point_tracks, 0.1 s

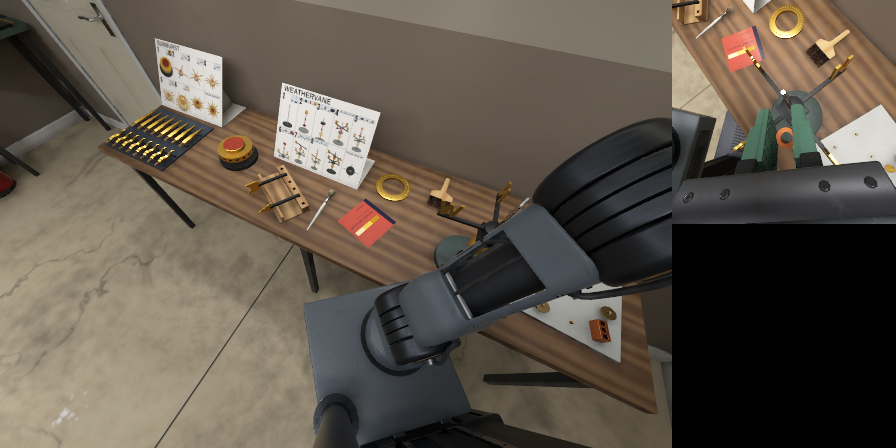R 463 -49 494, -39 -12 91, 83 -47 29, 18. Base. Camera 786, 0 -54 -84
0: (660.0, 201.0, 0.384)
1: (559.4, 202.8, 0.488)
2: (569.8, 194.6, 0.499)
base: (0.000, 0.000, 0.000)

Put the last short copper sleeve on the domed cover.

0: (650.5, 196.2, 0.391)
1: (555.7, 197.1, 0.497)
2: (561.3, 192.8, 0.503)
